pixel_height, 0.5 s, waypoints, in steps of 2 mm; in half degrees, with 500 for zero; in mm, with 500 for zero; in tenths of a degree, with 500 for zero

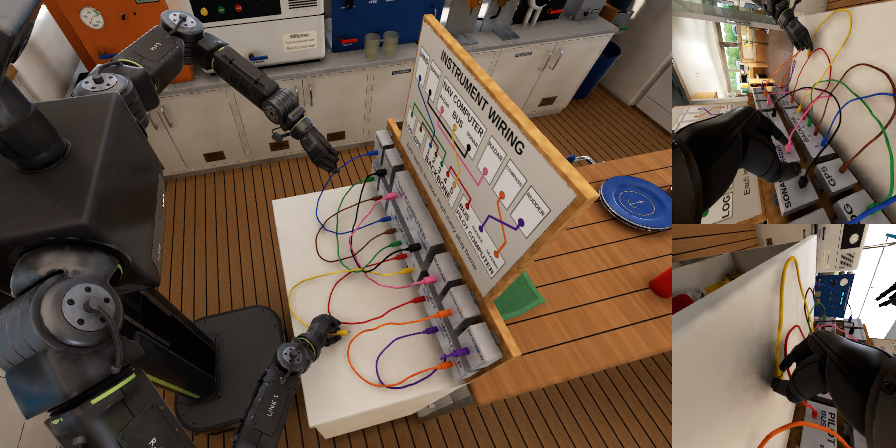R -3 849 255, 69 72 6, -9 0 100, 1, tips 13 30 103, 14 50 104, 5 37 55, -8 33 50, -18 33 45. L -8 628 640, 67 72 16, -24 1 97, 17, tips 13 -19 105, 13 -60 105, 6 -36 62, -8 -34 55, -18 -33 50. Base. Camera 1661, -1 82 58, 100 1 0

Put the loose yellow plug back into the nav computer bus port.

R337301447500495500499t500506498i500494498m500501498r500501498l500502498 L334164516500500500499t500500500i501500500m500500500r500500500l500500500 B500500500
